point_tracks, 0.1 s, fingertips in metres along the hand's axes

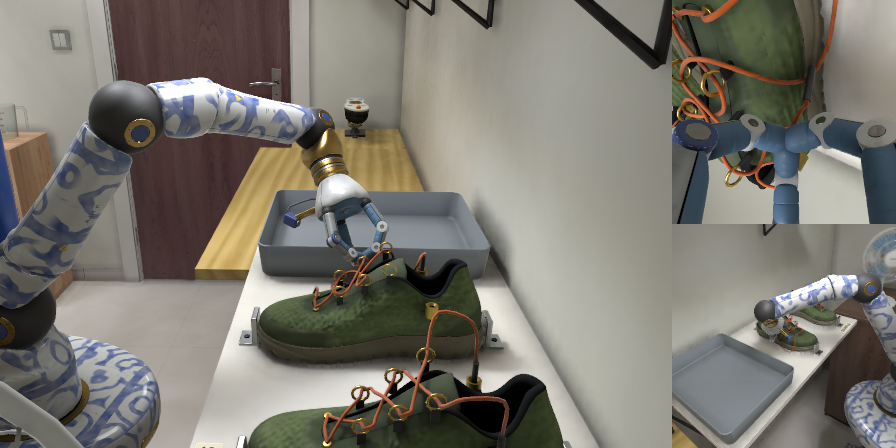R 44 61 911, 33 89 -31, 70 -1 72, 0, tips 0 -4 132, 6 4 131, -5 5 132. Base. Camera 1567, 1 -93 -37
0: (337.5, 194.9, 0.948)
1: (358.3, 261.8, 0.904)
2: (366.7, 261.0, 0.918)
3 thumb: (0.000, -0.004, 0.132)
4 index: (0.006, 0.004, 0.131)
5 middle: (-0.005, 0.005, 0.132)
base: (0.000, 0.000, 0.000)

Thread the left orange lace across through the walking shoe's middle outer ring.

0: (337.4, 189.9, 0.942)
1: (356.5, 260.0, 0.907)
2: (371.1, 256.1, 0.938)
3 thumb: (0.000, 0.016, 0.114)
4 index: (-0.014, -0.009, 0.108)
5 middle: (0.019, -0.011, 0.105)
